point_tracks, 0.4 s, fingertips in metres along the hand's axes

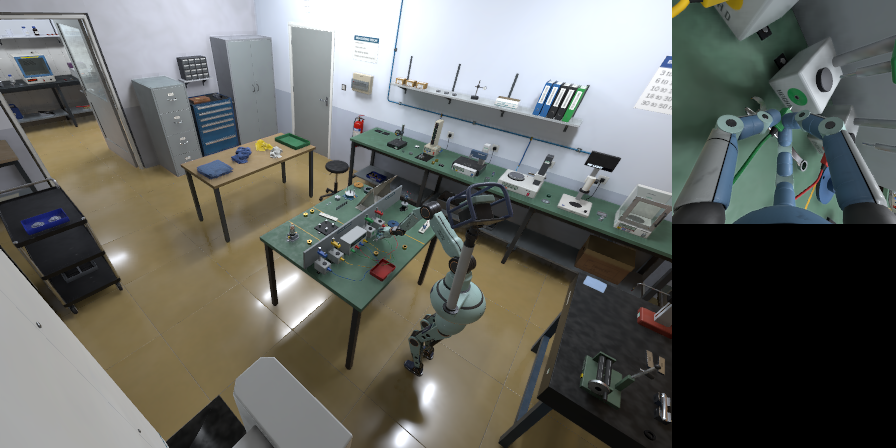R 340 85 2381, -57 18 80, 38 -80 46, 6, tips 0 -13 145, 5 3 142, -12 8 146. Base. Camera 1551, 5 -79 -61
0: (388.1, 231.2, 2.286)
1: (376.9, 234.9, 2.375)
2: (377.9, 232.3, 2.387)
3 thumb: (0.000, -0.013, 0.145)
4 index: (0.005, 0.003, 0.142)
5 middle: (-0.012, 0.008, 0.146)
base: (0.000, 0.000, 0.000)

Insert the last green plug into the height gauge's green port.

0: (385.8, 230.1, 2.292)
1: (375.0, 233.6, 2.384)
2: (375.8, 231.6, 2.393)
3 thumb: (0.000, -0.006, 0.142)
4 index: (0.007, 0.004, 0.143)
5 middle: (-0.004, -0.002, 0.140)
